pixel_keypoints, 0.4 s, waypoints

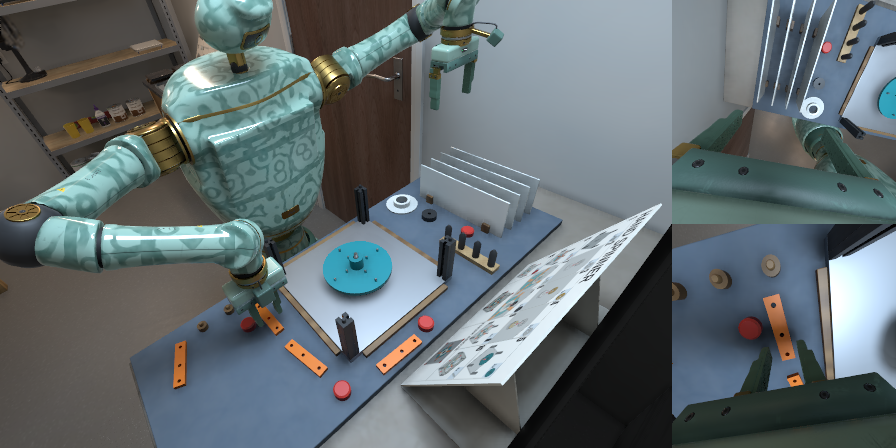R -144 190 726, 13 75 64, 77 -48 41, 36. L 281 -313 835, 13 75 65, -78 48 -40, 110. Base. Camera 1452, -13 -75 -65

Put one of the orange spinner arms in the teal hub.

R420591526424656523446632523 L618228500 B500500500
